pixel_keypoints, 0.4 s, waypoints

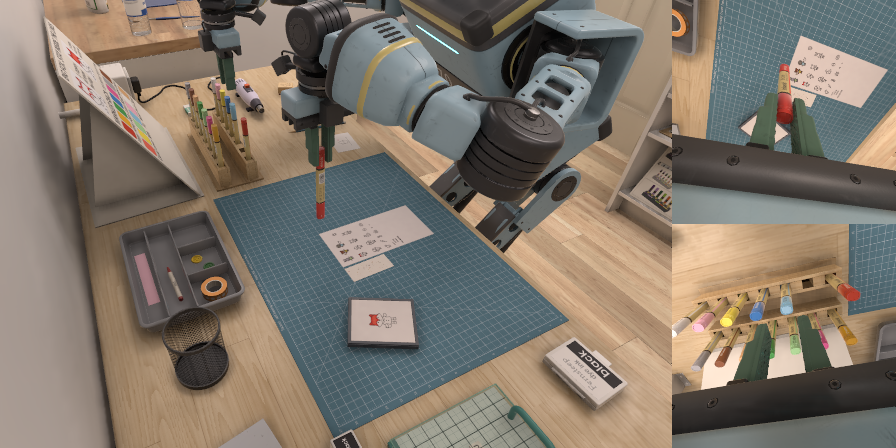R -244 -322 1051, -1 76 65, 47 57 -67, 29. L -26 -115 785, -1 76 65, 84 -35 42, 15. Base. Camera 652, 1 -76 -65

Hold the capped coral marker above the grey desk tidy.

R384204500388280500395292500 L483296500488395496479399504 B508457490
